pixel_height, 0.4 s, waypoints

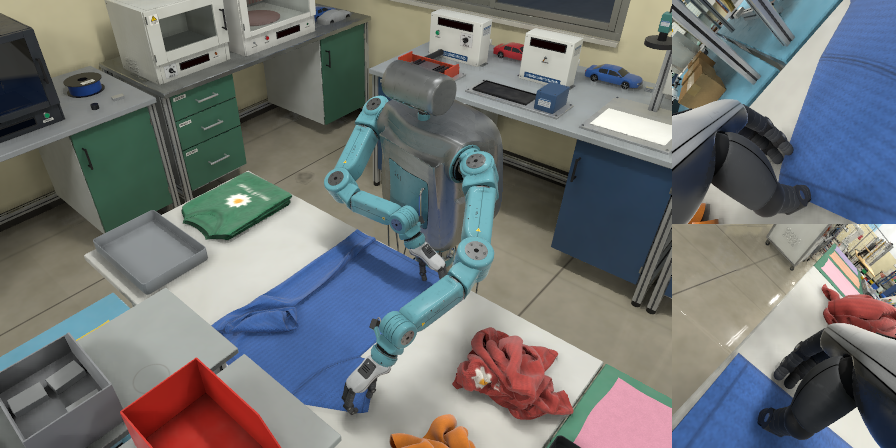R 245 1185 1266, 0 100 0, 72 0 -69, 35, tips 15 22 124, 21 72 126, 4 72 125. L 11 1185 843, 0 100 0, 79 1 62, 38, tips 15 -21 124, 21 -73 125, 4 -73 125. Base. Camera 1204, -3 60 80, 100 4 0

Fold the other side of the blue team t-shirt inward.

R430281015500500500501t500500500i500500500m500500500 L360400015500500500499t500500500i500500500m500500500 B500500500
